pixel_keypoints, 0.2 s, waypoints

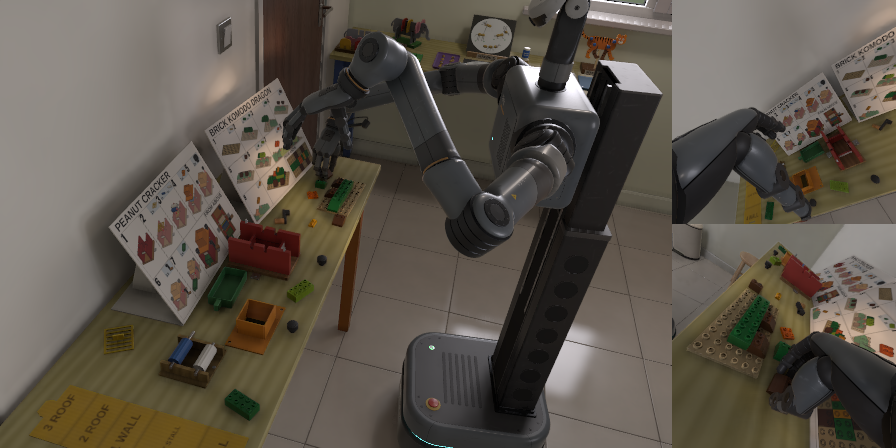R -28 -171 1854, -7 81 59, -51 48 -71, 29, tips 17 23 124, 25 68 124, 6 68 125, -13 40 67. L -35 -171 1171, -7 81 59, 99 12 -5, 96, tips 17 13 122, 29 -106 123, 6 -107 125, -18 -107 121. Camera 977, 7 -81 -59

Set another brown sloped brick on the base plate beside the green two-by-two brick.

R493371500493416497487423503t502518496i500493499m500491497r500500497 L485291500
